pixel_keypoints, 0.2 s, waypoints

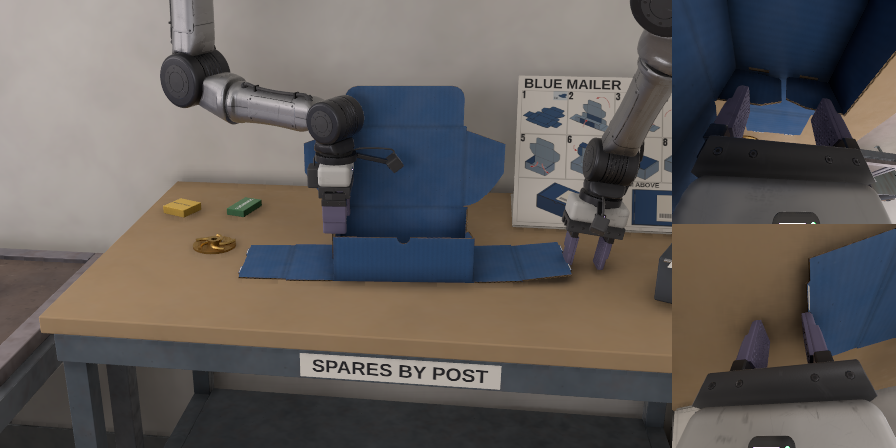R 427 57 1513, -15 92 36, -99 -17 1, 42. L 2 -12 1523, 2 93 36, -8 36 -93, 77. Base. Camera 622, -1 -93 -36

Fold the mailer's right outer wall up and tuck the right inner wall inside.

R769453500756554501720535498 L498395504497510502501479505 B500500500
